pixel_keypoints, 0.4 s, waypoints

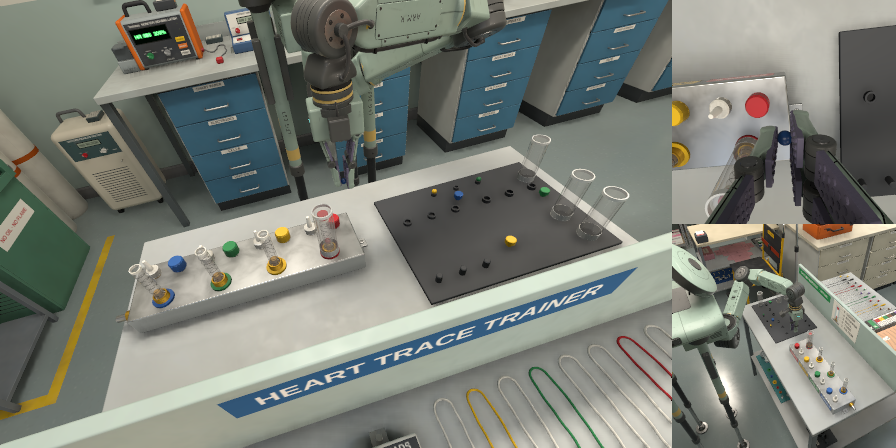R 13 -91 575, 12 69 71, 98 -19 3, 9. Base. Camera 521, -11 -69 -71

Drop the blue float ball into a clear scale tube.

R409359402425454416438451416 B500500500
